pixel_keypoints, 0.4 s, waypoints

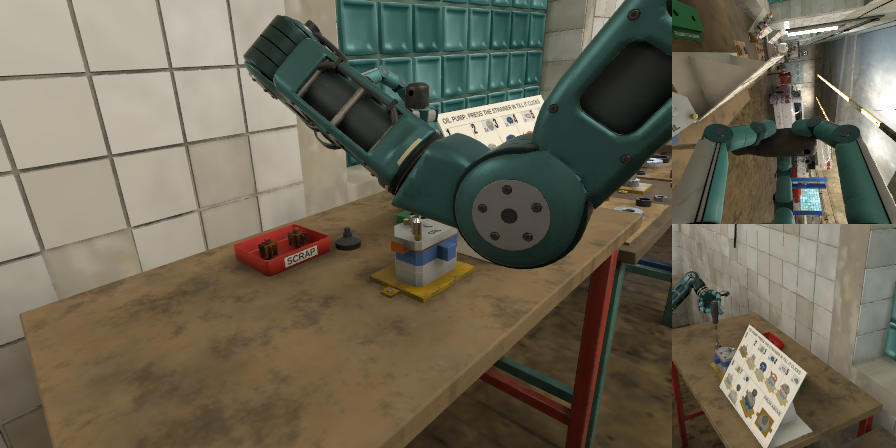R 109 -165 594, 80 -19 57, 34 -63 -69, 30, tips 0 -20 149, 17 10 149, -26 15 151. Base. Camera 346, -8 -94 -34

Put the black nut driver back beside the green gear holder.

R507294478568310473579277489t498511495i472499487m542481470 B500500500
